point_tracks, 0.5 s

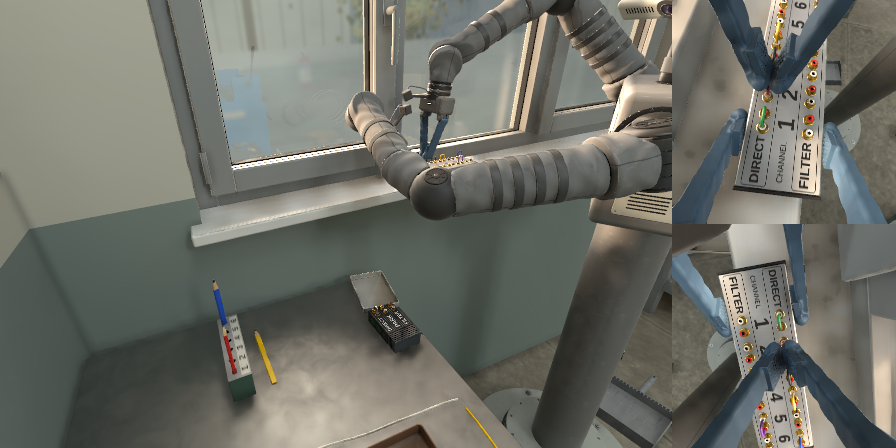R 262 -203 1053, -10 91 41, -39 -41 82, 0. L 231 -148 1041, 65 51 57, 39 42 -82, 74. Camera 1428, -5 -88 -47
0: (433.9, 110.2, 1.004)
1: (427.4, 153.9, 1.045)
2: (423.3, 152.1, 1.061)
10: (392.3, 144.6, 0.973)
11: (425.4, 176.3, 1.002)
12: (406.5, 166.5, 1.079)

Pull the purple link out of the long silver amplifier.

0: (451.3, 102.8, 0.994)
1: (446.3, 148.0, 1.027)
2: (437.4, 144.7, 1.060)
10: (392.7, 148.7, 0.978)
11: (424.4, 179.8, 1.011)
12: (407.6, 170.9, 1.081)
